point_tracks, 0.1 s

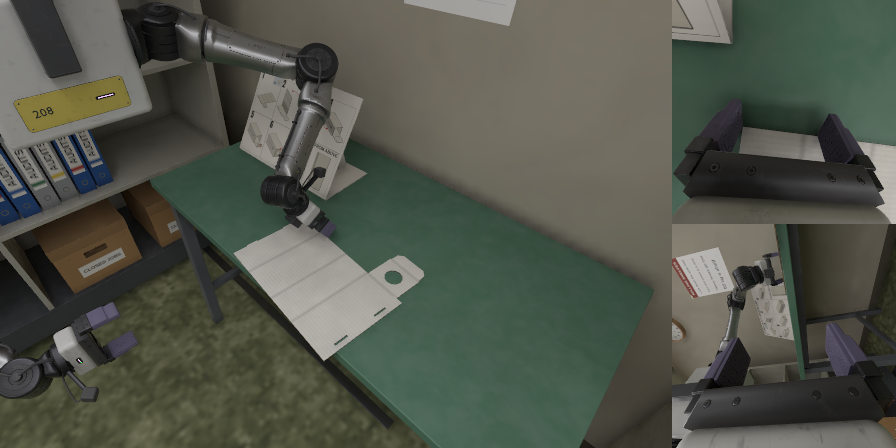R -453 216 804, 76 -43 49, 0 74 67, 94. L -50 -12 1032, 44 37 82, 63 52 -57, 94. Base. Camera 704, 1 -74 -67
0: (56.1, 360.2, 0.746)
1: (109.1, 309.5, 0.766)
2: (129.3, 340.2, 0.842)
10: (292.7, 200.3, 0.934)
11: (329.6, 229.9, 0.999)
12: (304.0, 208.2, 1.065)
base: (0.000, 0.000, 0.000)

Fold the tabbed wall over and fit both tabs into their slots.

0: (55.8, 360.3, 0.746)
1: (108.9, 309.6, 0.766)
2: (129.1, 340.2, 0.842)
10: (281.7, 205.6, 0.920)
11: (319.7, 232.9, 0.992)
12: (291.1, 212.6, 1.052)
